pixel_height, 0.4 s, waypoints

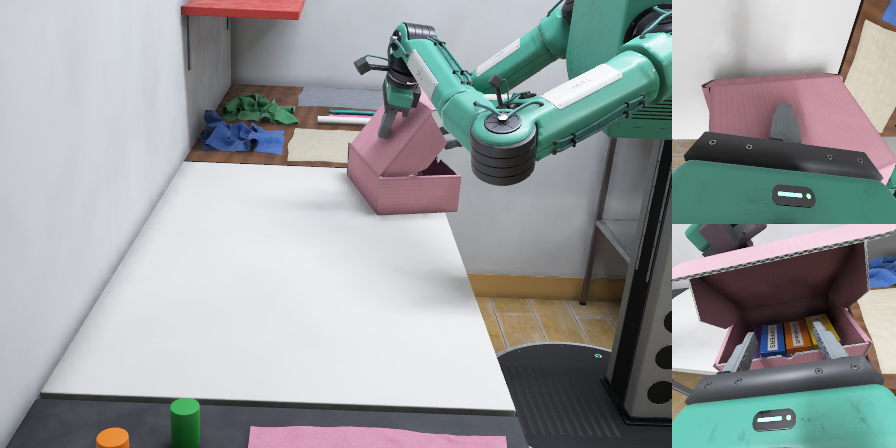R 254 446 1620, -95 25 -21, -22 0 98, 80. L 119 421 1563, -21 94 27, -1 -28 96, 0. Base. Camera 570, 2 38 93, 100 -4 0

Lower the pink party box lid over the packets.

R452154086498499509500 L383131149500500500501 B500500500
